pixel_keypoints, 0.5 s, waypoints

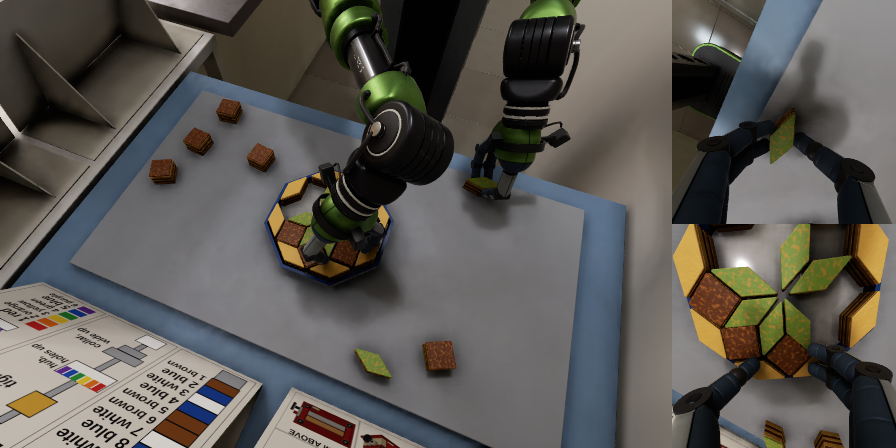R 12 40 563, 0 44 90, 91 -37 18, 51, tips 0 -35 145, 12 34 146, -12 33 146. L 274 -75 644, 0 44 90, 4 90 -44, 21, tips 0 18 145, 12 -18 147, -12 -21 147. Base. Camera 587, 0 -44 -90

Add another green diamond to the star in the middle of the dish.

R478437489461509493503489489t500500500i500500500m500500500 L680348427649430444646411435t500496499i500502499m500503499 B500500500
